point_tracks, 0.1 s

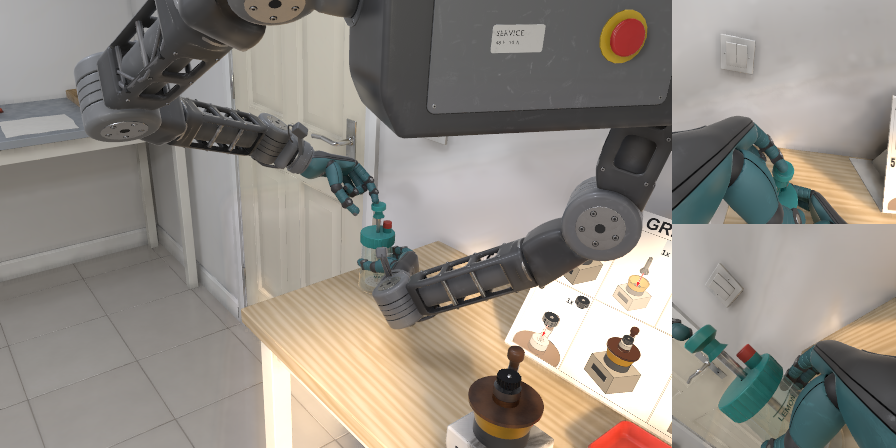R 85 69 1222, -55 -12 83, 83 -23 51, 59, tips 15 10 124, 21 83 125, 4 84 125, -13 85 122. L 54 -40 1151, 55 83 -9, -64 35 -68, 28, tips 15 -16 125, 18 -76 125, 7 -44 74, -10 -40 66. Base. Camera 635, 1 -91 -41
0: (415.0, 267.5, 1.122)
1: (361.1, 261.9, 1.202)
2: (391.4, 251.9, 1.242)
3: (0.015, 0.010, 0.124)
4: (0.021, 0.083, 0.125)
5: (0.004, 0.084, 0.125)
6: (-0.013, 0.085, 0.122)
10: (328.7, 151.3, 1.162)
11: (355.0, 206.3, 1.134)
12: (370.2, 198.1, 1.167)
13: (0.015, -0.016, 0.125)
14: (0.018, -0.076, 0.125)
15: (0.007, -0.044, 0.074)
16: (-0.010, -0.040, 0.066)
base: (0.000, 0.000, 0.000)

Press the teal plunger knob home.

0: (415.0, 267.6, 1.122)
1: (364.0, 261.1, 1.205)
2: (388.6, 253.0, 1.238)
3: (0.016, 0.028, 0.122)
4: (0.020, 0.073, 0.124)
5: (0.005, 0.078, 0.124)
6: (-0.013, 0.083, 0.122)
10: (330.3, 151.1, 1.161)
11: (355.3, 206.5, 1.131)
12: (371.0, 198.8, 1.166)
14: (0.014, -0.078, 0.125)
15: (0.007, -0.044, 0.073)
